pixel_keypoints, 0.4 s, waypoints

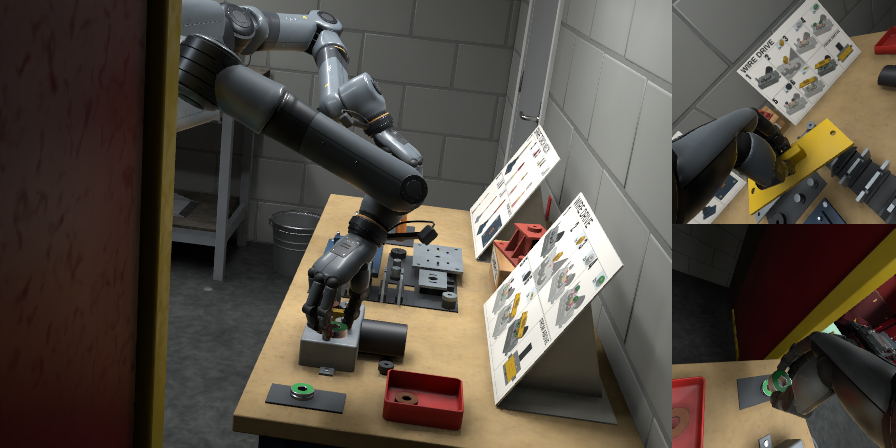R 1 153 1365, -11 95 29, -74 12 -66, 28, tips 16 25 123, 26 71 124, 6 69 124, -13 40 59. L 125 -57 1832, -9 95 30, -92 -20 33, 7, tips 17 -34 123, 24 -57 125, 6 -57 124, -14 -43 56. Base. Camera 1534, 10 -95 -30

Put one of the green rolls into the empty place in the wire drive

R504506551505613540485609563t502519494i499490498m500491497r500501498 L566372500555456499565459501t506462480i498526486m500519489r500500500 B500500500
